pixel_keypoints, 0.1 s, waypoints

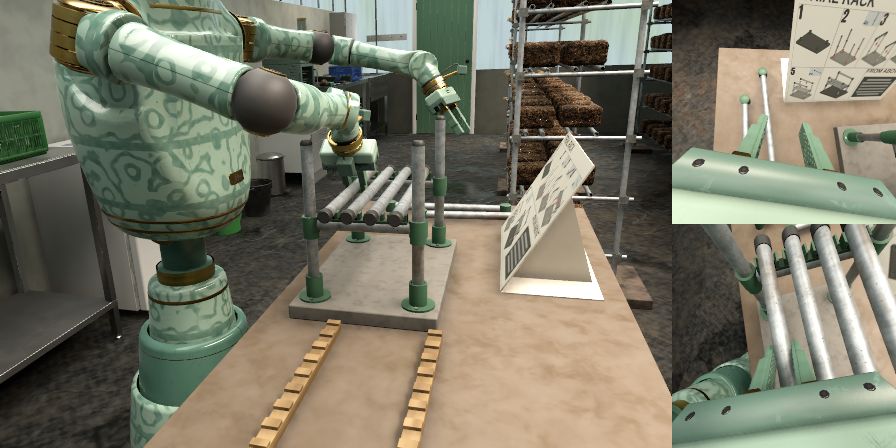R 45 -80 1186, 19 64 74, 96 5 -28, 21. L 343 -257 1482, 53 85 -5, -52 28 -81, 44. Base. Camera 483, -4 -95 -30

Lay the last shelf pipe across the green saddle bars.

R510382498515443496524443501 L600303500 B500499500
